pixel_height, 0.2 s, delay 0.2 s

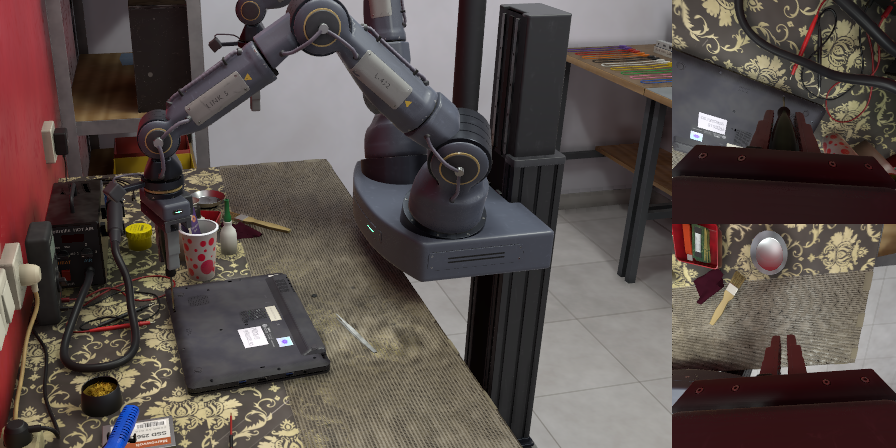R -186 515 1837, 0 100 0, -24 0 97, 8. L -284 621 1242, 0 100 -1, -55 0 83, 26. Base. Camera 747, 0 41 91, 100 -1 0

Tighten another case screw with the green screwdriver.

R254104232500500500501 L168258123501604499474 B500500500
